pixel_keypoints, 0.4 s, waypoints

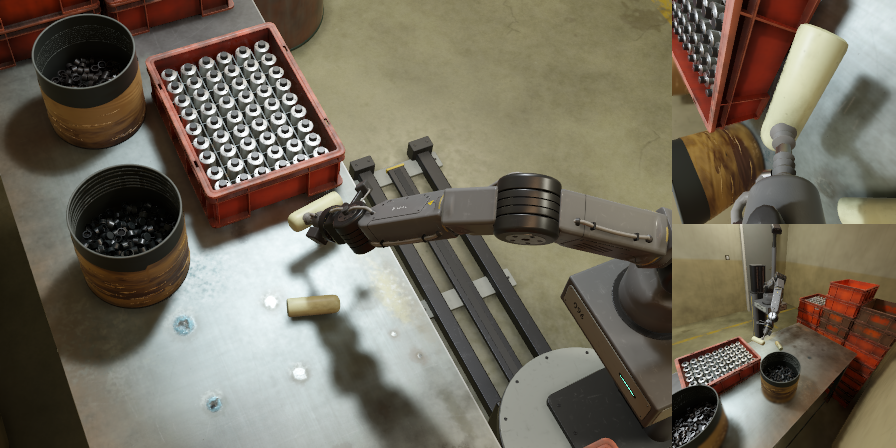R -55 -10 1950, -49 -8 87, 74 49 46, 0. Base. Camera 1734, 4 -55 -83

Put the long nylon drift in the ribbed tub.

R499556442457558441466565442
